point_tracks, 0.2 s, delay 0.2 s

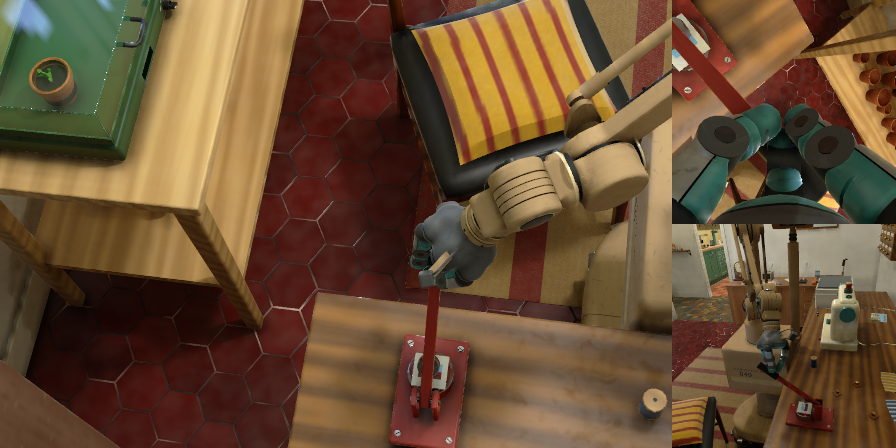R 127 52 1480, -46 40 80, -29 -91 29, 4, tips 0 -13 120, 10 6 120, -10 6 120. Camera 1608, -12 -41 -91
0: (478.2, 225.9, 1.385)
1: (431.4, 269.2, 1.477)
2: (425.9, 253.1, 1.484)
3: (0.000, -0.013, 0.120)
4: (0.010, 0.006, 0.120)
5: (-0.010, 0.006, 0.120)

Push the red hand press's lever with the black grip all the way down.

0: (480.5, 215.3, 1.465)
1: (439.3, 257.1, 1.559)
2: (433.9, 241.6, 1.566)
3: (0.000, -0.014, 0.120)
4: (0.011, 0.006, 0.121)
5: (-0.012, 0.007, 0.121)
